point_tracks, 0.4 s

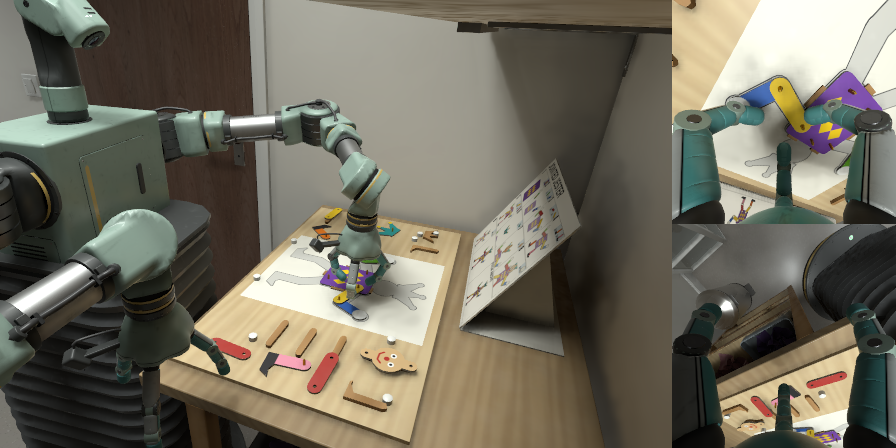R -236 238 583, -3 90 44, -14 -44 89, 142, tips 0 -82 147, 71 41 147, -71 41 147. L 39 134 884, -7 88 47, -75 -36 56, 48, tips 0 32 133, 27 -16 133, -27 -16 133. Base. Camera 547, 4 -90 -44
0: (154.0, 324.5, 0.531)
1: (153.3, 444.6, 0.511)
2: (178.4, 350.9, 0.655)
3: (0.000, -0.082, 0.147)
4: (0.071, 0.041, 0.147)
5: (-0.071, 0.041, 0.147)
10: (358.7, 237.2, 0.827)
11: (341.3, 278.7, 0.903)
12: (365.9, 292.9, 0.865)
13: (0.000, 0.032, 0.133)
14: (0.027, -0.016, 0.133)
15: (-0.027, -0.016, 0.133)
base: (0.000, 0.000, 0.000)

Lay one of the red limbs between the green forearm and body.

0: (153.8, 325.1, 0.530)
1: (153.1, 445.3, 0.511)
2: (178.3, 351.4, 0.655)
10: (346.1, 254.3, 0.730)
11: (328.3, 299.8, 0.806)
12: (357.9, 314.5, 0.772)
13: (0.000, 0.033, 0.133)
14: (0.028, -0.016, 0.132)
15: (-0.028, -0.016, 0.132)
